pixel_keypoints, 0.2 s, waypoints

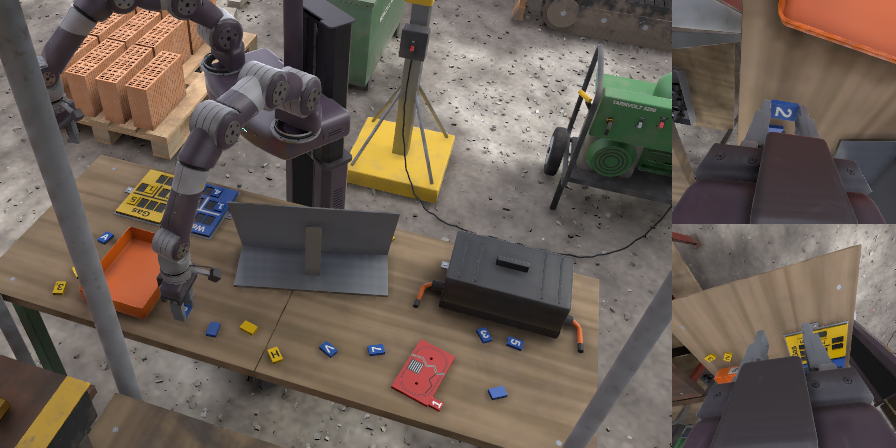R -732 -215 1725, -4 72 70, 36 -64 68, 50. L -366 203 1523, -5 72 69, 24 -67 71, 37. Base. Camera 1270, 5 -72 -69

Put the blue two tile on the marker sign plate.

R220325500224392500240370500 L341543514348582512346605517 B500500500
